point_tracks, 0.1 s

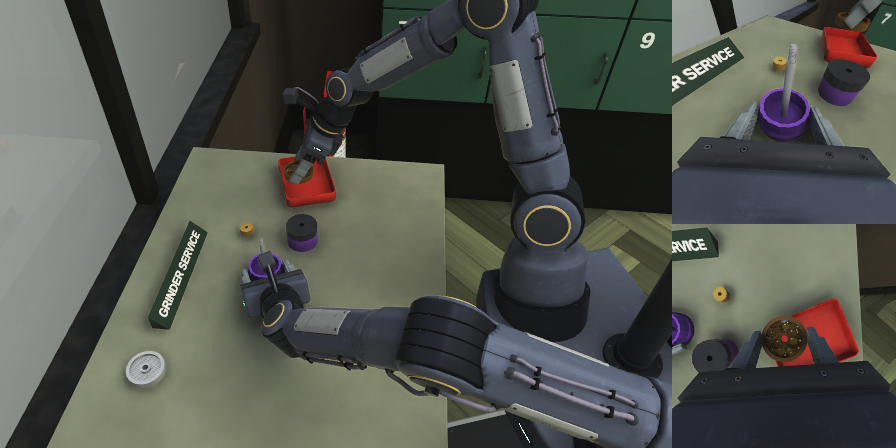R -78 -118 1188, -46 59 66, 10 -70 70, 60. L -132 90 1080, -28 -32 91, 95 -23 21, 68. Base. Camera 845, -1 -70 -71
0: (323.5, 125.7, 1.109)
1: (294.7, 178.8, 1.160)
2: (300.4, 154.4, 1.217)
10: (277.0, 298.5, 0.971)
11: (287.9, 264.7, 1.089)
12: (242.3, 276.4, 1.071)
base: (0.000, 0.000, 0.000)

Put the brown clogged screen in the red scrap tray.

0: (328.2, 123.1, 1.141)
1: (299.4, 171.7, 1.199)
2: (306.8, 151.3, 1.248)
10: (277.1, 299.2, 0.973)
11: (285.5, 266.6, 1.090)
12: (245.0, 276.9, 1.074)
